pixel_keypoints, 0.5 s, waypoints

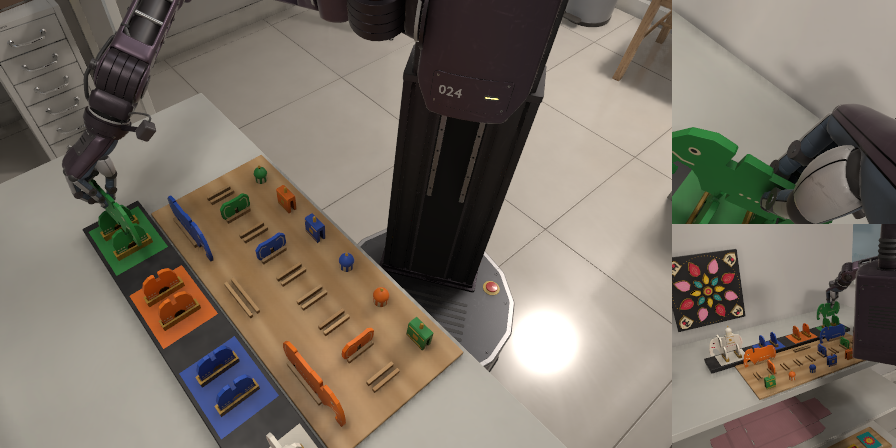R -372 -42 826, 4 68 73, -83 44 -36, 1, tips 12 30 105, 21 43 106, 5 46 105, -9 36 47, -19 36 43. Base. Camera 1536, -1 -62 -79

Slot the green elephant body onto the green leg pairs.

R238377506275462505265468509t505515495i499496498m500495498r500500500l500500500 B500500500
